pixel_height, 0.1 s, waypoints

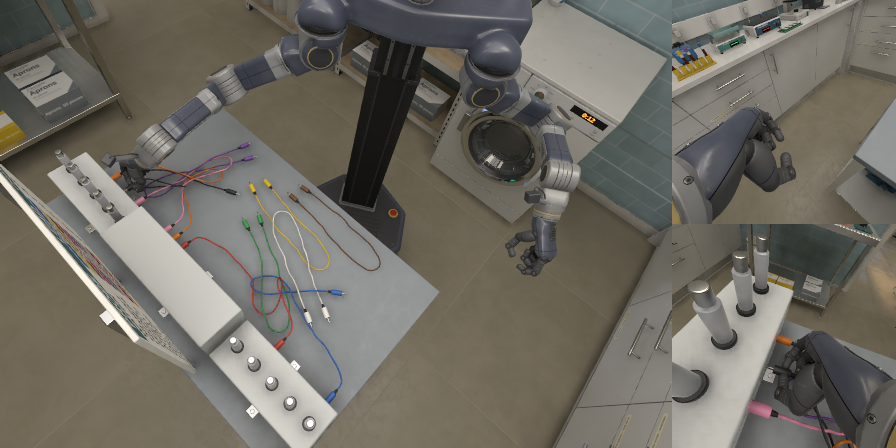R -475 936 587, -17 92 -35, -69 14 71, 2, tips 16 34 107, 18 57 108, 6 45 63, -10 43 56, -22 42 51. L 537 851 370, -39 91 -16, -38 0 92, 9, tips 17 -30 106, 18 -65 108, 7 -43 74, -10 -40 66, -21 -39 60. Base. Camera 982, 9 88 47, 100 -10 0

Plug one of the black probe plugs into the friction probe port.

R131187047500500500498t500506497i501494497m500500500r500500500l501499501 L512261131500500500501t499500500i500500500m500500500r500500500l500501499 B500500500
